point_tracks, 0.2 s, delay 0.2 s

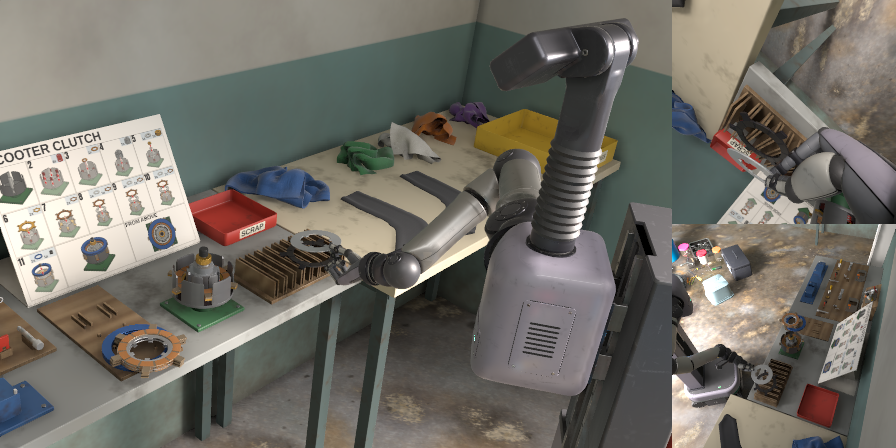R -8 56 1655, -61 -61 51, -35 78 51, 0, tips 12 32 105, 14 41 105, 6 37 57, -8 34 52. Base. Camera 919, 10 -88 -47
0: (367.6, 287.4, 1.595)
1: (332.6, 246.3, 1.650)
2: (329.2, 253.7, 1.661)
3: (0.012, 0.032, 0.105)
4: (0.014, 0.041, 0.105)
5: (0.006, 0.037, 0.057)
6: (-0.008, 0.034, 0.052)
base: (0.000, 0.000, 0.000)

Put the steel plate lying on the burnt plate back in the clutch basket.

0: (342.0, 270.1, 1.547)
1: (297.0, 232.3, 1.583)
2: (293.5, 240.4, 1.592)
3: (0.014, 0.044, 0.100)
4: (0.015, 0.035, 0.102)
5: (0.006, 0.037, 0.054)
6: (-0.008, 0.034, 0.049)
